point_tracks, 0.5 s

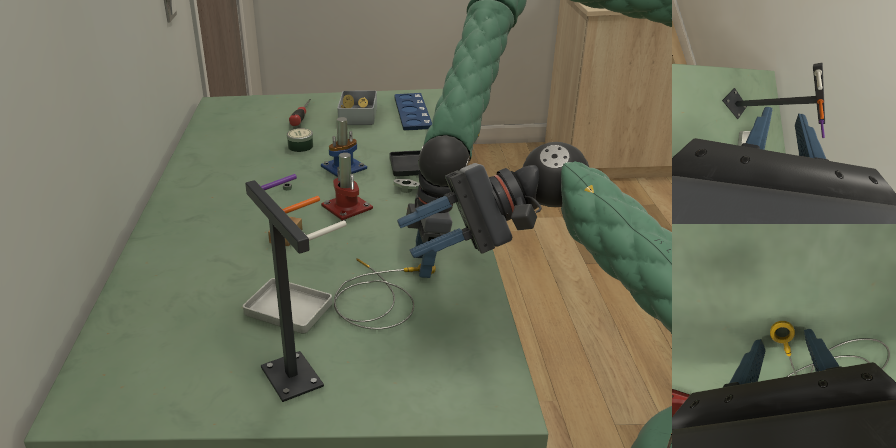R 163 70 1360, -12 86 49, 6 50 -86, 56. L 105 16 985, -92 40 4, -40 -91 -13, 34. Camera 775, -5 -86 -50
0: (433.5, 204.4, 1.301)
1: (418.4, 249.4, 1.393)
2: (425.1, 271.6, 1.327)
10: (493.8, 199.6, 0.980)
11: (404.4, 216.9, 0.981)
12: (419.6, 252.5, 0.988)

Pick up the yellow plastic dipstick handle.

0: (433.6, 208.6, 1.305)
1: (418.5, 253.2, 1.397)
2: (425.1, 275.5, 1.331)
10: (494.0, 199.6, 0.980)
11: (404.7, 216.7, 0.981)
12: (419.8, 252.4, 0.988)
